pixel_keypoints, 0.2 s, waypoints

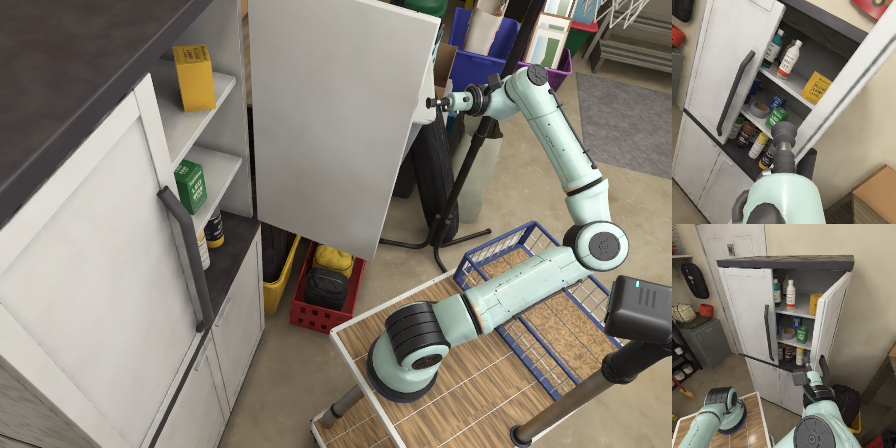R 199 -260 1015, -95 12 -27, -10 -99 -8, 40. Camera 2093, 10 -63 -77

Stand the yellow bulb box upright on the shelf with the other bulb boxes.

R626329479576350478573308486
